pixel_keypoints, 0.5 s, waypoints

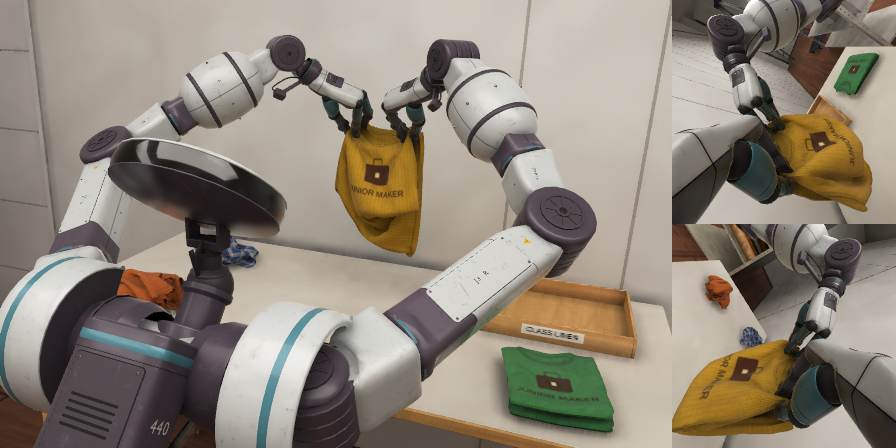R 169 -213 1448, 18 61 77, -86 -27 42, 0, tips 20 43 155, 30 63 155, 6 65 154. L 44 -233 1500, 25 62 74, -94 -1 33, 0, tips 21 -43 155, 29 -63 155, 5 -63 155. Base. Camera 1487, 3 -95 -30

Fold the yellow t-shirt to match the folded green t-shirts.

R564307500572366501567364499t502509498i499494498m500498499 L505301500t502476492i499516494m501506497 B500500500
